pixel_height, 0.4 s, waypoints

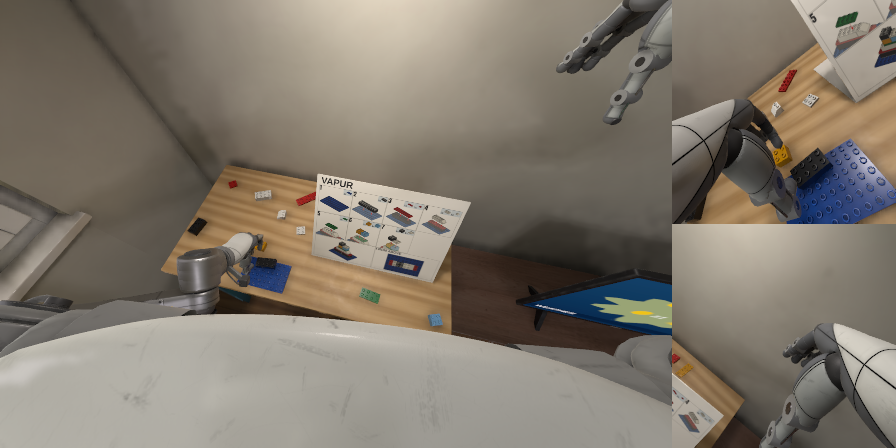R 360 191 327, 1 100 -1, 10 1 100, 104, tips 9 -10 133, 25 112 135, 7 113 135, -11 113 131. L -251 676 249, 0 100 0, -23 0 -97, 28, tips 15 -20 122, 16 -81 123, 7 -47 80, -11 -44 71. Base. Head 6 60. Camera 765, 0 88 48, 100 0 0

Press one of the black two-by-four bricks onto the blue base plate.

R589085574 L257257084500497500501t500500500i500501500m500500499r500500499 B500500500
